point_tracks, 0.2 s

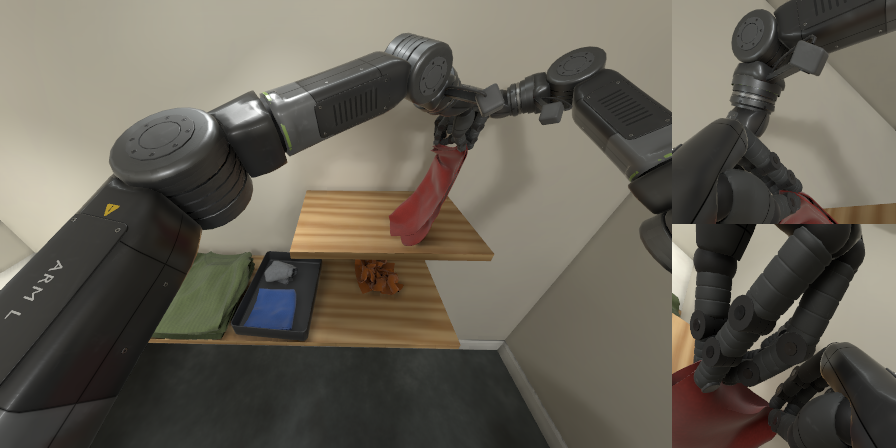R 259 -202 543, -28 47 84, -85 -53 1, 0, tips 17 45 123, 21 58 126, 4 53 125, -13 49 121, -28 51 109. L 261 -163 450, 34 50 80, -79 61 -4, 0, tips 14 -39 125, 22 -49 125, 4 -50 126, -12 -47 122, -27 -49 110. Base. Head 0 35. Camera 706, 0 -81 -58
0: (483.4, 92.6, 0.442)
1: (445.6, 142.0, 0.543)
2: (438.5, 137.7, 0.543)
3: (0.017, 0.045, 0.123)
4: (0.021, 0.058, 0.126)
5: (0.004, 0.053, 0.125)
6: (-0.013, 0.049, 0.121)
7: (-0.028, 0.051, 0.109)
10: (474.2, 82.1, 0.355)
11: (461.1, 144.9, 0.450)
12: (468.8, 139.1, 0.451)
13: (0.014, -0.039, 0.125)
14: (0.022, -0.049, 0.125)
15: (0.004, -0.050, 0.126)
16: (-0.012, -0.047, 0.122)
17: (-0.027, -0.049, 0.110)
base: (0.000, 0.000, 0.000)
head: (0.001, 0.618)

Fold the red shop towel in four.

0: (491.0, 77.5, 0.426)
1: (448.7, 129.9, 0.528)
2: (441.8, 125.0, 0.527)
3: (0.017, 0.059, 0.116)
4: (0.020, 0.045, 0.121)
5: (0.005, 0.049, 0.122)
10: (479.9, 60.9, 0.338)
11: (465.3, 130.3, 0.433)
12: (473.3, 124.2, 0.434)
13: (0.017, -0.061, 0.116)
14: (0.020, -0.038, 0.121)
15: (0.005, -0.044, 0.123)
17: (-0.027, -0.050, 0.110)
